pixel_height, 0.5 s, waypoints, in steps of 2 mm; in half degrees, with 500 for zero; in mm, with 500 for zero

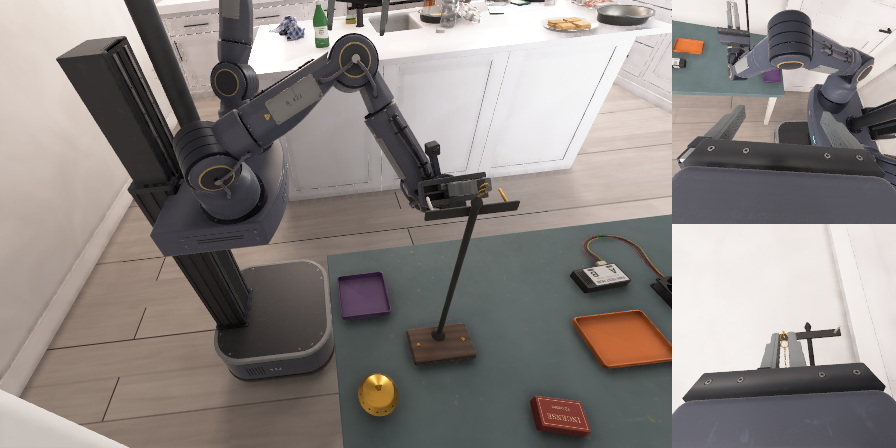R 193 323 399, 11 -65 -75, -99 0 -14, 11. L 31 196 854, -15 64 -75, -99 -16 6, 110. Camera 1442, -6 69 72, 100 8 0

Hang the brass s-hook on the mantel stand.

R487184568500500500497
